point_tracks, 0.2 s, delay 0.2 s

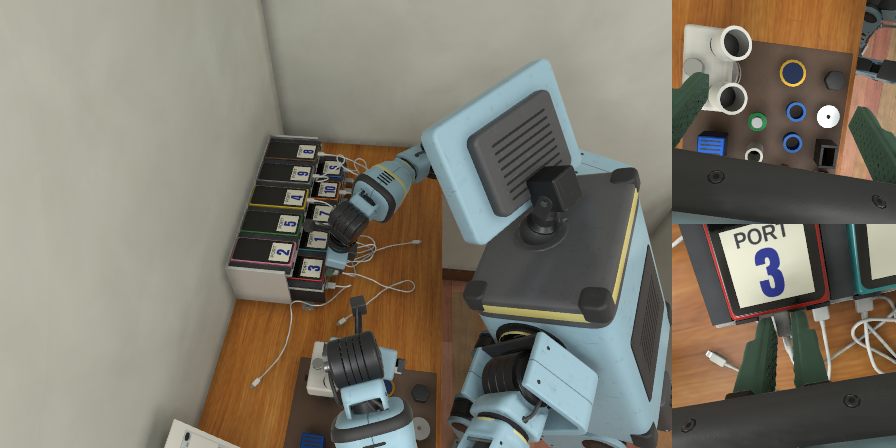R -16 114 1225, -21 58 79, 14 -78 61, 13. L 56 247 882, 14 25 96, 97 16 -18, 110. Base. Camera 1125, -5 -62 -78
0: (339.0, 241.7, 1.131)
1: (328.0, 272.7, 1.215)
2: (329.9, 261.9, 1.235)
10: (359.7, 357.3, 0.767)
11: (400.2, 363.6, 0.871)
12: (331.5, 348.7, 0.894)
base: (0.000, 0.000, 0.000)

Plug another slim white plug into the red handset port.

0: (339.3, 241.5, 1.129)
1: (327.4, 274.6, 1.209)
2: (330.1, 259.7, 1.237)
10: (359.4, 357.4, 0.768)
11: (399.9, 363.7, 0.871)
12: (331.2, 348.8, 0.894)
